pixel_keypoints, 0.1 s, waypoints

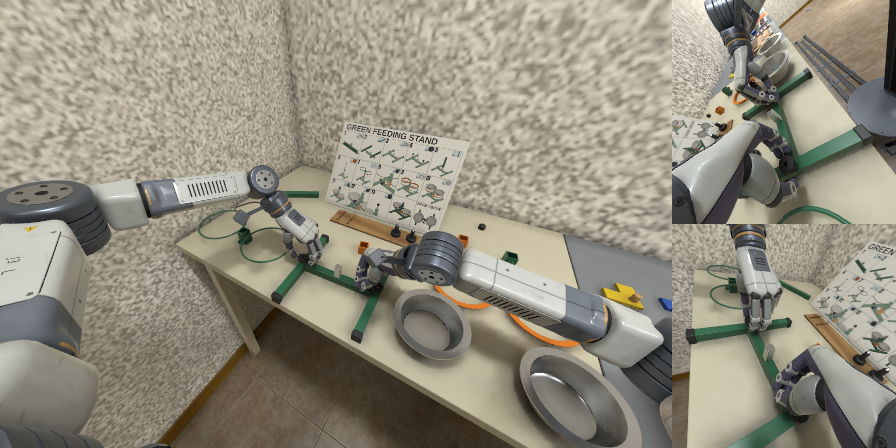R 63 146 562, -33 79 52, -26 -61 75, 0, tips 16 41 124, 24 50 125, 6 47 122, -10 41 61, -21 40 55. L -90 89 629, -2 78 62, -94 -23 27, 37, tips 14 -21 124, 24 -73 126, 6 -73 125, -10 -40 66, -21 -39 59. Base. Head 14 39. Camera 1353, 0 -78 -62

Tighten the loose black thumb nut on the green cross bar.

R547538508527596506525586506t500503498i499498499m501501502r500499500l500500501 L463496498455550477478546519t500501500i500500500m500499500r500500500l500500500 B500500500 E497501
